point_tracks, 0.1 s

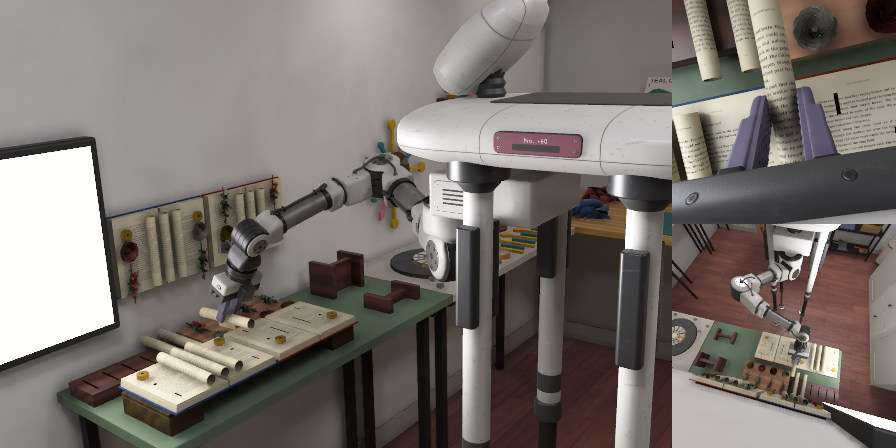R -252 209 1643, -31 80 51, 65 -22 73, 22. Base. Camera 723, -5 -97 -25
0: (238.0, 273.6, 1.582)
1: (218.6, 316.4, 1.628)
2: (232.5, 310.7, 1.659)
base: (0.000, 0.000, 0.000)

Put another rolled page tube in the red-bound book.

0: (267.6, 269.6, 1.603)
1: (247.3, 311.2, 1.651)
2: (260.0, 306.0, 1.680)
